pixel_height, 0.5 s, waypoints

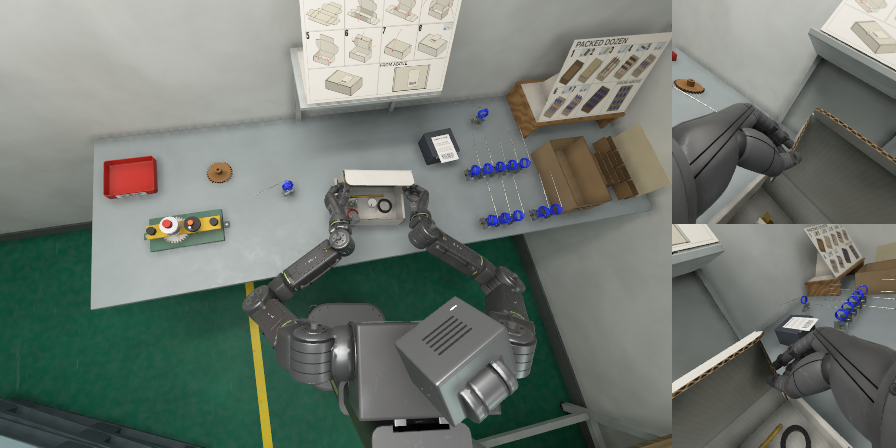R 330 952 419, -50 53 68, 82 3 57, 4, tips 19 32 104, 21 53 108, 3 45 105, -10 45 101, -23 40 92. L 118 952 415, 52 32 80, 83 4 -55, 7, tips 18 -30 104, 17 -51 107, 2 -48 107, -10 -44 101, -24 -40 92. Base. Camera 1133, 9 95 29, 100 -9 0

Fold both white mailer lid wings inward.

R403202140500484501496t492515494i496479492m500497499r500500500l500500500 L342201140499515500493t497483493i500516494m502510495r500500500l500500500 B500500500
